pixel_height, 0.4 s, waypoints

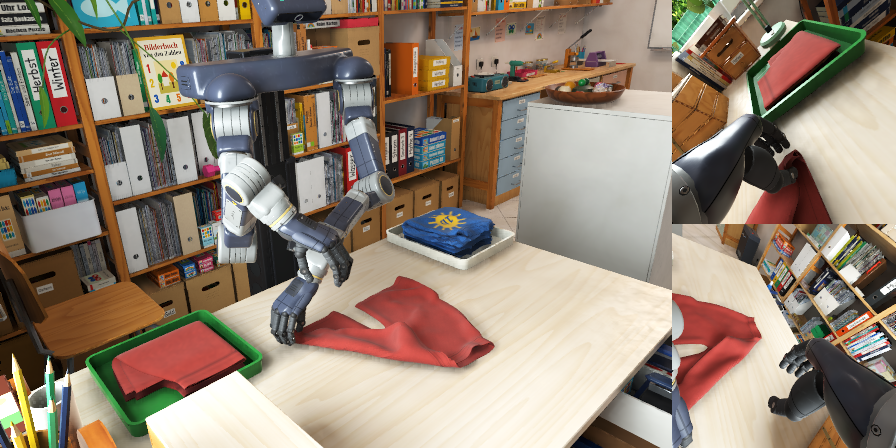R -45 475 886, 8 100 -1, 98 -8 -16, 45, tips 15 17 124, 21 77 125, 4 77 125, -13 77 121, -28 80 109. L -140 692 1018, 0 100 0, 75 0 66, 30, tips 15 -24 124, 21 -69 125, 4 -70 125, -12 -70 122, -27 -72 109. Base. Camera 717, -2 38 92, 100 5 0

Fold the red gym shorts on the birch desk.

R322275243500500500501t500500500i500501500m500501500r500500500l500500500 L285334027500500500503t500502500i500498500m500499500r500498500l500498500 B500500500
